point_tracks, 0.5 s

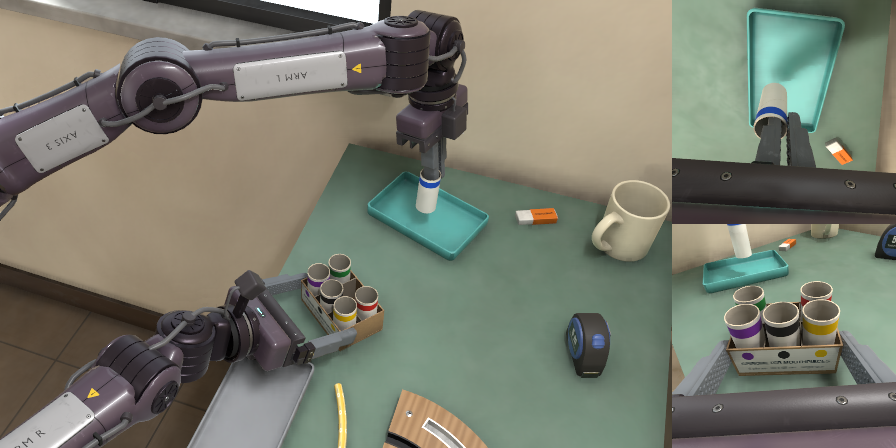R -18 112 1029, 77 -14 63, 57 60 -56, 101. L 142 -76 1120, 11 76 64, 62 -55 56, 5. Camera 855, 2 -69 -72
0: (245.4, 327.9, 0.954)
1: (296.4, 278.2, 1.063)
2: (347.6, 338.7, 0.995)
10: (431.3, 98.9, 1.044)
11: (438.3, 166.2, 1.127)
12: (428.7, 175.2, 1.113)

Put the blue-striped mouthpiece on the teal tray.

0: (245.3, 327.8, 0.954)
1: (296.9, 279.0, 1.062)
2: (346.6, 337.8, 0.996)
10: (436.5, 94.7, 1.059)
11: (443.8, 161.3, 1.143)
12: (434.4, 170.3, 1.128)
